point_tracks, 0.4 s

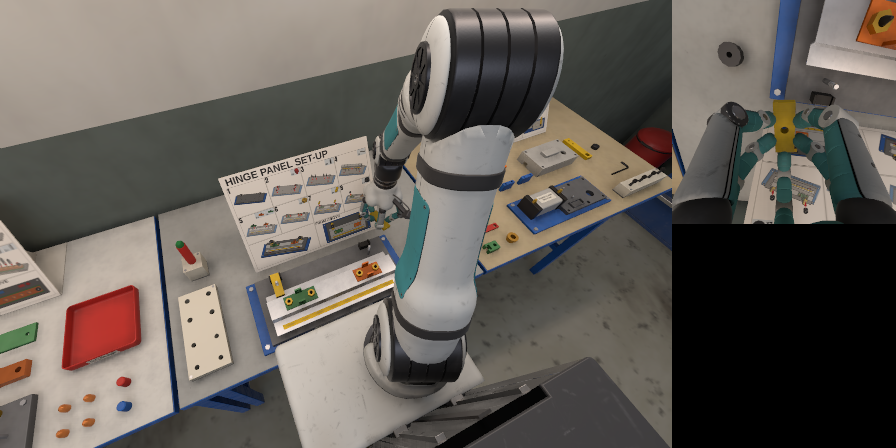R 124 -23 871, 0 57 82, -93 -30 21, 35, tips 0 -29 145, 27 -7 145, 12 14 145, -17 24 145, -16 -6 145. Base. Head -23 55. Camera 818, 0 -57 -82
0: (382.5, 188.0, 0.772)
1: (386.3, 217.8, 0.865)
2: (368.3, 212.3, 0.877)
3: (0.000, -0.029, 0.145)
4: (0.027, -0.007, 0.145)
5: (0.012, 0.014, 0.145)
6: (-0.017, 0.024, 0.145)
7: (-0.016, -0.006, 0.145)
base: (0.000, 0.000, 0.000)
head: (-0.409, 0.968)

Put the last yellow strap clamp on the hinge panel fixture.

0: (362.7, 197.9, 0.772)
1: (365.8, 227.0, 0.864)
2: (353.5, 221.3, 0.876)
3: (0.000, -0.024, 0.143)
4: (0.018, -0.013, 0.142)
5: (0.000, 0.010, 0.140)
6: (-0.012, 0.018, 0.142)
7: (-0.009, 0.005, 0.140)
